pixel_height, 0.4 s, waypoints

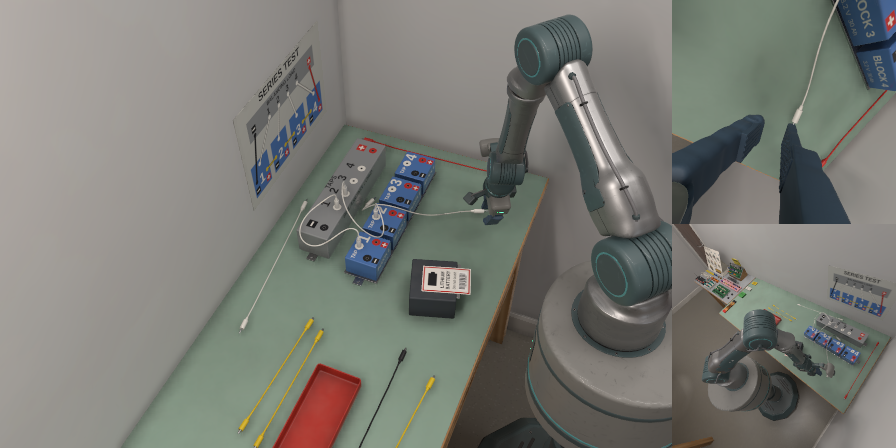R 301 1372 1243, -2 93 37, -5 -37 93, 26. Camera 1447, -5 75 66, 100 7 0

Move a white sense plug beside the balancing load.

R474203037500509500500
